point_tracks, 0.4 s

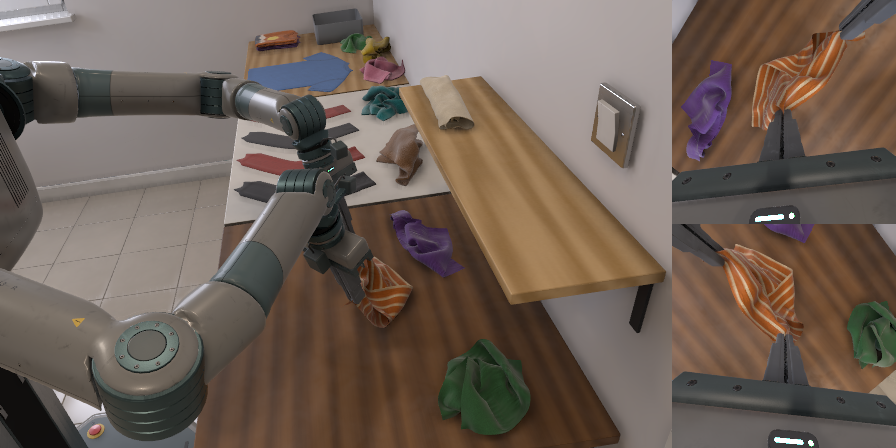R 34 123 967, 30 65 70, 72 32 -61, 2. L 25 28 1111, 33 87 35, -67 48 -56, 2. Base. Camera 1528, -11 -82 -56
0: (333.7, 251.3, 0.883)
1: (349.7, 290.2, 0.974)
2: (358.8, 295.1, 0.961)
10: (327.0, 183.5, 1.069)
11: (343.4, 239.3, 1.104)
12: (350.6, 233.9, 1.117)
base: (0.000, 0.000, 0.000)

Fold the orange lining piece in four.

0: (301.9, 221.1, 0.850)
1: (317.6, 264.3, 0.943)
2: (329.0, 268.5, 0.930)
10: (297.1, 155.2, 1.038)
11: (313.1, 213.5, 1.078)
12: (320.3, 208.9, 1.089)
